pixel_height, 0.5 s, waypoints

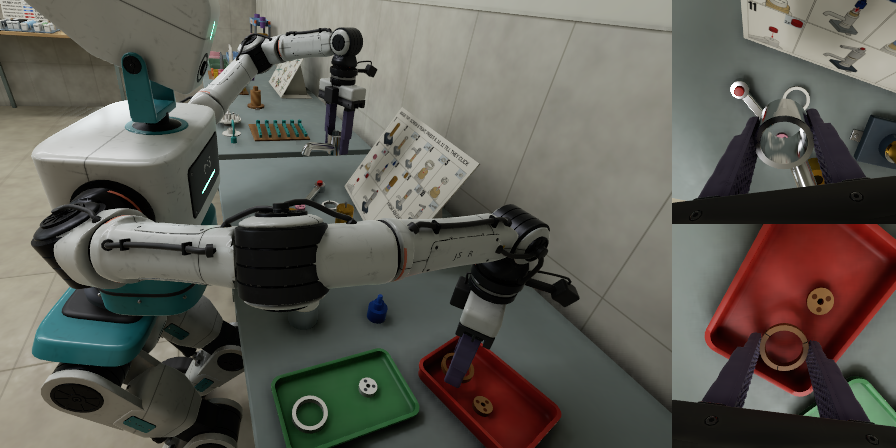R 249 493 381, 0 100 0, -49 0 -87, 51. L 34 351 958, 0 100 0, 65 0 -76, 50. Base. Camera 530, 5 53 85, 100 -9 0

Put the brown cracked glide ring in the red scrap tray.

R454371016500500500511 L335145180500500500490 B500500500
